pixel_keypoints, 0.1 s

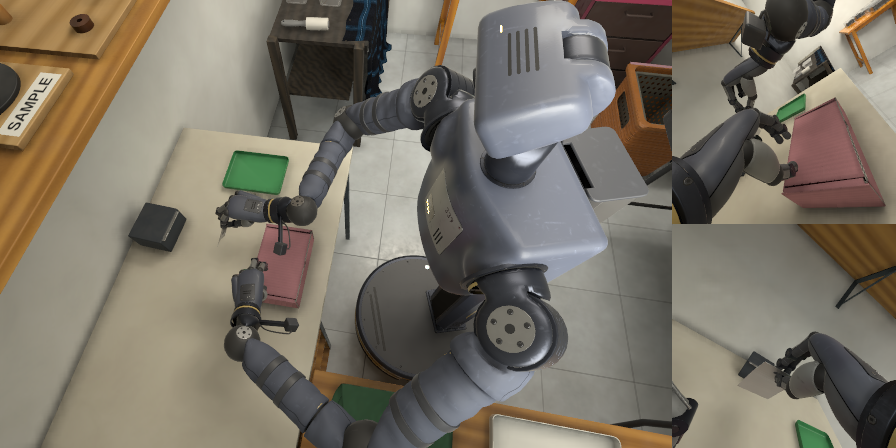R -283 -2 933, -61 29 73, -78 -40 -49, 0, tips 15 40 123, 24 51 125, 6 52 125, -10 43 56, -22 42 50. L -191 143 937, -1 1 100, 11 99 -1, 36, tips 15 -21 124, 24 -72 125, 7 -73 125, -10 -40 66, -21 -39 60. Base. Camera 1031, -4 -43 -90

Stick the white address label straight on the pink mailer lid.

R432490495412511495405507494t501508497i498494498m499497498r500499500l501500500 L416591500427598500425562500t500499501i500499500m500500500r500500500l500500500
